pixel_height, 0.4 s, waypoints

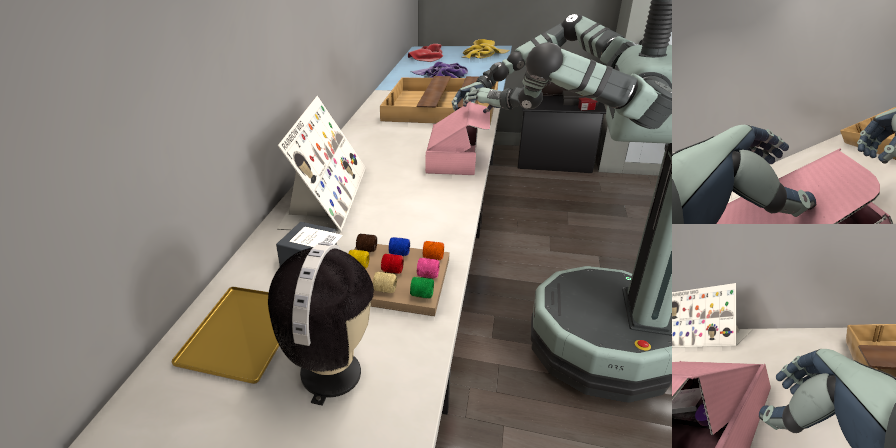R 421 645 1854, -33 57 -75, -91 3 42, 34, tips 12 16 105, 18 63 105, 3 63 106, -10 63 102. L 428 582 1686, -29 68 68, 83 54 -18, 58, tips 13 -4 105, 18 -74 105, 4 -75 105, -11 -75 102. Base. Camera 769, -4 51 86, 100 8 0

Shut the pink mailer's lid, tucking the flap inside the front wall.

R456109113526481517507t500496500i500503500m500504500r500503500 L476104187500500500501t499500501i500500500m500500500r500500500 B501501501
